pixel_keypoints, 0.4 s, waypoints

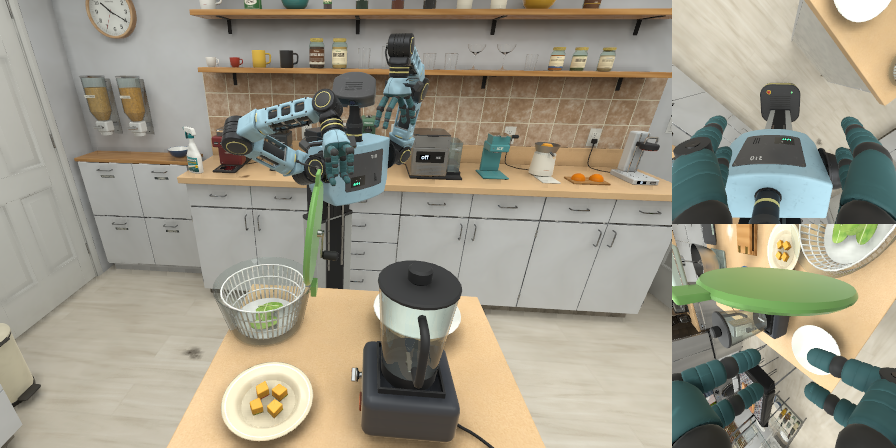R 17 -103 869, 17 94 -28, -11 30 95, 39, tips 19 -27 112, 19 28 112, -19 27 111, -19 -27 112. L 191 -329 1137, -1 91 42, -76 27 -59, 112, tips 19 66 131, 19 -66 131, -19 -66 131, -19 66 131. Camera 628, 1 -91 -42

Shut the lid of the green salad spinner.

R501390481509446475509459468t500500500i500501500m500501500r500500500 L561287499544350499571344499
